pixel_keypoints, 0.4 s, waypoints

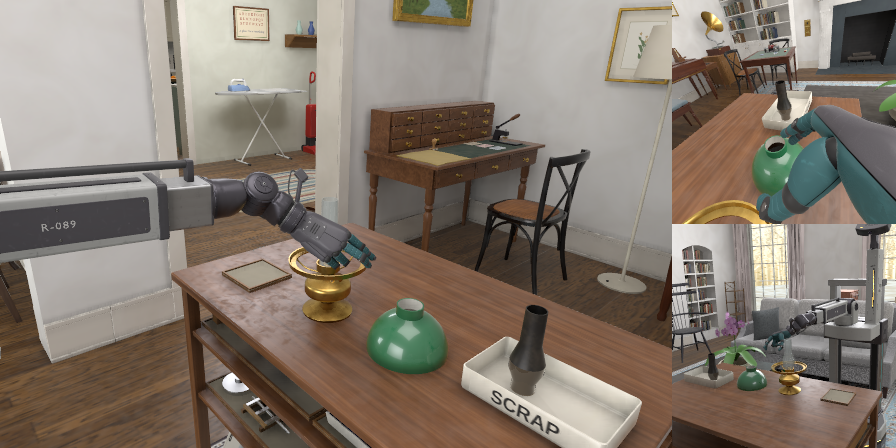R 34 60 999, 50 50 71, 69 27 -67, 77, tips 15 2 122, 24 94 122, 7 93 123, -8 31 78, -18 32 70. Base. Camera 1384, 2 -94 -34

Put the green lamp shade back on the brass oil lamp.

R519556454536586453567613447t500500500i500500500r500500500l501501500
